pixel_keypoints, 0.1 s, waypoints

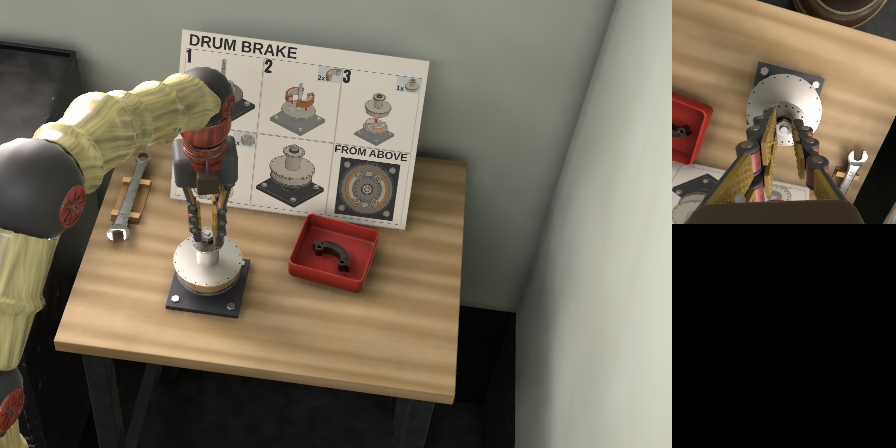R -202 8 1711, -7 66 75, -98 9 -17, 17. Base. Camera 1447, 7 -66 -75

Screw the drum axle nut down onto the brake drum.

R370427500381503500362507500 B501500500
